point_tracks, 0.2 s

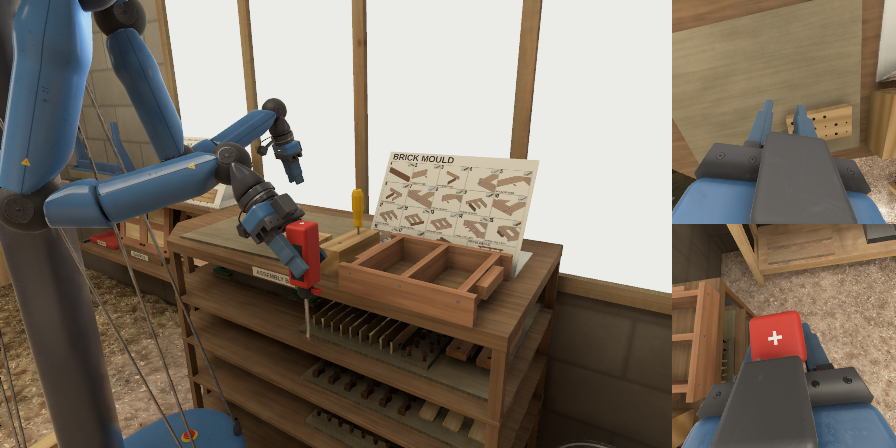R -46 64 730, 63 76 -16, -52 27 -81, 46. L -129 -145 1395, 25 87 43, 57 22 -79, 32. Base. Camera 455, -3 -95 -30
0: (264.6, 207.2, 0.749)
1: (318.6, 254.5, 0.757)
2: (296.2, 267.8, 0.703)
10: (283.6, 142.6, 1.344)
11: (299.0, 179.0, 1.375)
12: (291.0, 176.8, 1.416)
base: (0.000, 0.000, 0.000)

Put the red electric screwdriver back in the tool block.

0: (264.7, 206.9, 0.748)
1: (317.2, 255.2, 0.753)
2: (298.0, 266.5, 0.707)
10: (283.8, 142.6, 1.344)
11: (299.1, 179.1, 1.374)
12: (291.1, 176.8, 1.415)
base: (-0.020, 0.029, 0.001)
